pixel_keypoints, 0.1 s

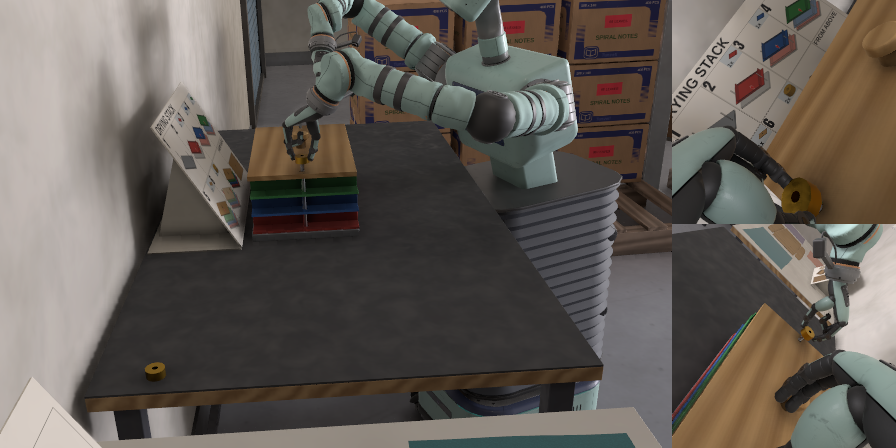R -24 -287 1692, 3 92 38, -15 38 -91, 45, tips 13 11 105, 17 68 105, 3 68 105. L -70 -140 1471, 3 92 39, 96 8 -28, 13, tips 14 -22 104, 13 -57 105, 5 -38 53. Base. Camera 1444, -3 -92 -39

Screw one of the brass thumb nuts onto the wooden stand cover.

R487238500491310502487320498t500499500i500500500m500500500 L462310500470398502460397499t502483495i502516495m500500500 B500500500
